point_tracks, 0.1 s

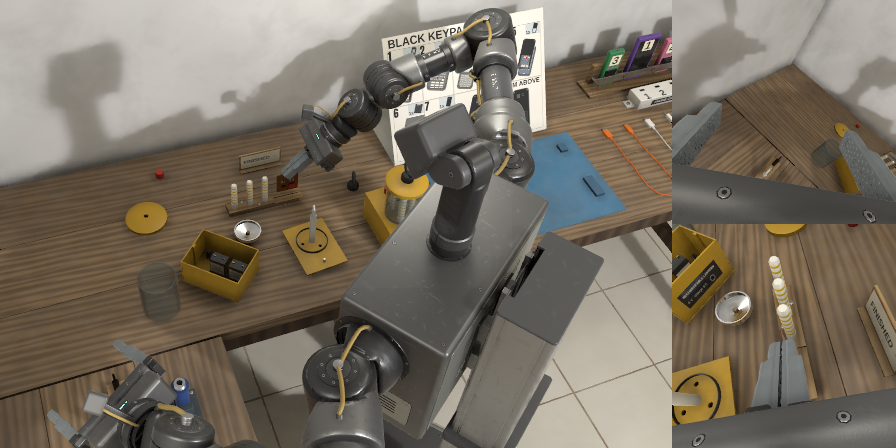R -103 -114 1791, -74 60 31, -36 -73 58, 0. L -325 212 1087, -69 -26 67, 61 -70 36, 110. Base. Camera 1405, 7 -64 -77
0: (328.2, 136.0, 1.754)
1: (289.3, 174.0, 1.785)
2: (286.4, 167.6, 1.796)
10: (138.2, 420.2, 1.006)
11: (124.5, 345.2, 1.110)
12: (54.0, 421.0, 1.063)
base: (0.000, 0.000, 0.000)

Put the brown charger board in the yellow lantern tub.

0: (327.3, 131.0, 1.704)
1: (289.6, 173.2, 1.730)
2: (285.6, 166.7, 1.741)
10: (137.9, 420.4, 1.006)
11: (124.3, 345.3, 1.110)
12: (53.8, 421.2, 1.063)
